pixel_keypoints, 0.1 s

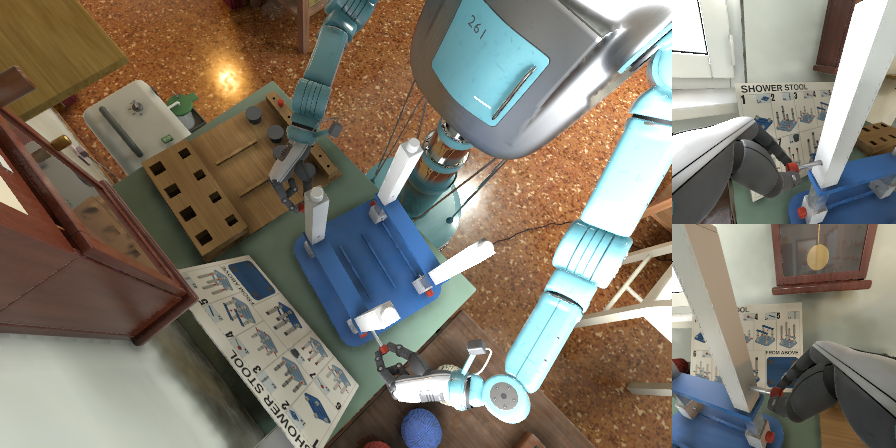R -78 -41 827, 29 82 49, -87 44 -21, 4, tips 16 33 124, 16 59 125, 6 45 63. L 98 252 743, -44 -36 82, 84 -49 23, 4, tips 17 -33 124, 16 -59 125, 7 -45 62. Base. Camera 1732, 7 -32 -95

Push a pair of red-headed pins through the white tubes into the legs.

R444397500468468499461474501t502518494i503482492m500500500 L591767496556694495548702497t502482494i503518493m500500500 B500500500
